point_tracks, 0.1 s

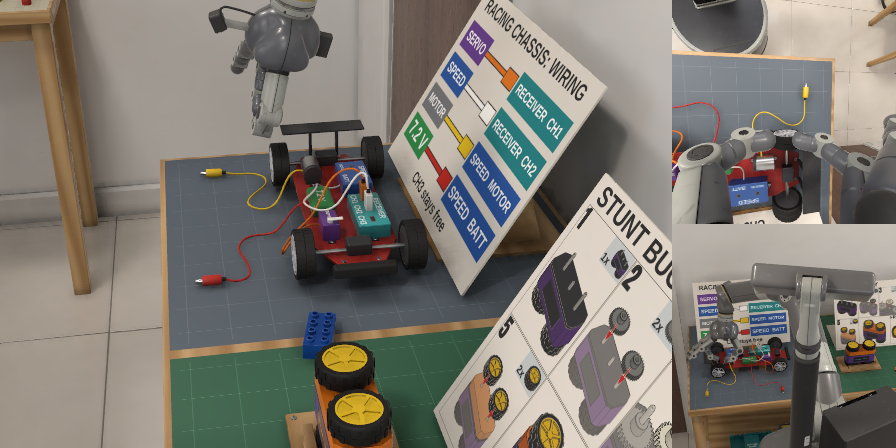R -110 -147 1361, -29 78 56, -10 -61 79, 19, tips 0 -22 158, 30 124 157, 0 20 160, -30 124 157. Camera 1456, 0 -87 -49
0: (279.3, 44.7, 1.294)
1: (257.8, 126.5, 1.345)
2: (256.8, 112.0, 1.376)
3: (0.000, -0.022, 0.158)
4: (0.030, 0.124, 0.157)
5: (0.000, 0.020, 0.160)
6: (-0.030, 0.124, 0.157)

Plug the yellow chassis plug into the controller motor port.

0: (261.5, 54.0, 1.333)
1: (236.4, 132.2, 1.382)
2: (236.3, 118.0, 1.414)
3: (0.000, -0.023, 0.158)
4: (0.030, 0.125, 0.157)
5: (0.000, 0.021, 0.160)
6: (-0.030, 0.125, 0.157)
